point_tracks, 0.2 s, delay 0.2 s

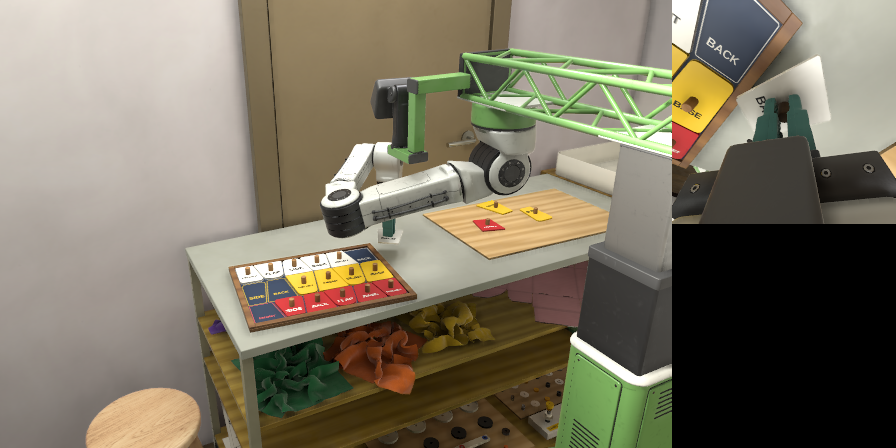R 153 20 1680, 3 92 40, 35 -38 86, 12. Base. Camera 762, -3 -92 -39
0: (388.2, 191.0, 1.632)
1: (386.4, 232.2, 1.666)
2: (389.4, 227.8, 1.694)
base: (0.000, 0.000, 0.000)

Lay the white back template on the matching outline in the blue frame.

0: (365.1, 198.6, 1.625)
1: (366.1, 239.0, 1.664)
2: (365.1, 236.1, 1.682)
